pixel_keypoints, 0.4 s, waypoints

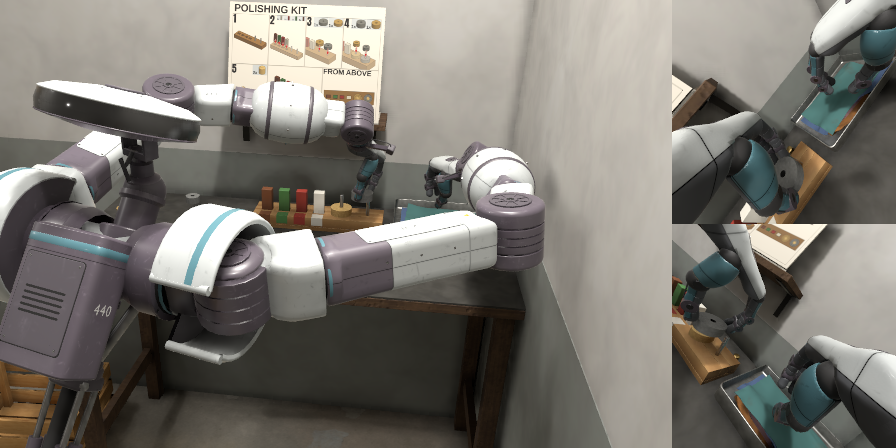R 274 -76 1729, -9 68 73, -26 -72 64, 25, tips 21 35 153, 30 80 155, 5 81 154. L 77 -93 1725, -19 85 48, -42 38 -83, 50, tips 21 -22 153, 30 -92 155, 6 -92 154. Base. Camera 1582, 3 -90 -43

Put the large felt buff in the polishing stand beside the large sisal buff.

R608409500601467498594447501t500500500m501501500 L543384525530448529537438521t500495499i500503499m500502500 B500500500
